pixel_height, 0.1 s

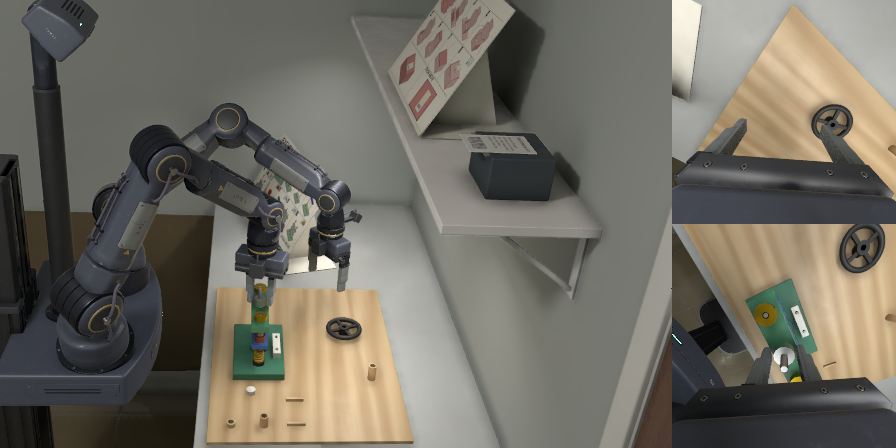R -93 1023 1560, 0 100 0, 97 0 -23, 35. L 59 1079 1765, 0 100 0, 63 0 -78, 105. Base. Camera 1190, 4 47 88, 100 -8 0

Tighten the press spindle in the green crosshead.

R260297168500466500500 L326275111 B500500500
